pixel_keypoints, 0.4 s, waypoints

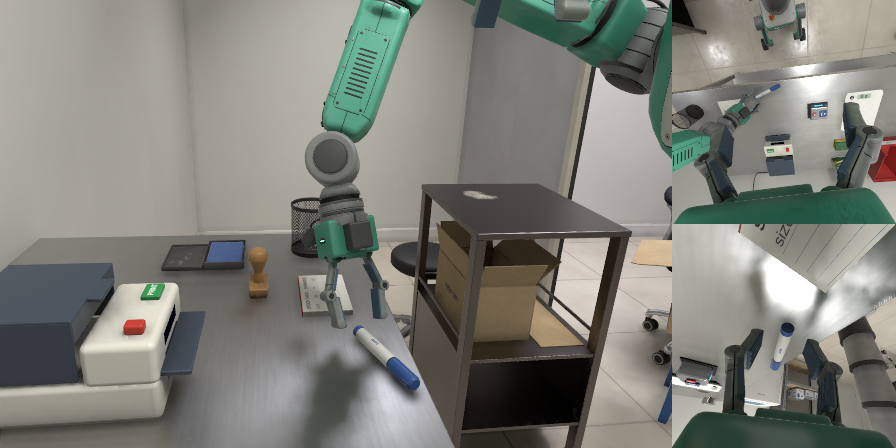R 32 126 698, 16 98 -6, 89 -12 43, 51. L 164 -177 452, -2 95 32, 22 32 -92, 116. Camera 1280, 3 -94 -33

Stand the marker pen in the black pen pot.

R509527499513660511533653487 L704076499
